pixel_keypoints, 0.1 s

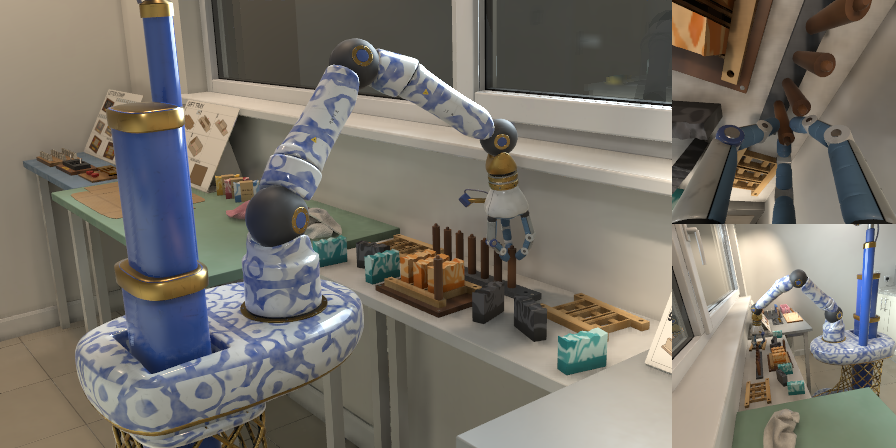R 368 59 1679, 18 92 34, 87 -31 38, 15, tips 0 -14 147, 14 8 147, -14 8 147. Base. Camera 627, -5 -96 -27

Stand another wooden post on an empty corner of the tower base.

R667461500668544502677539499t500522486i473484479m528484478 B500500500
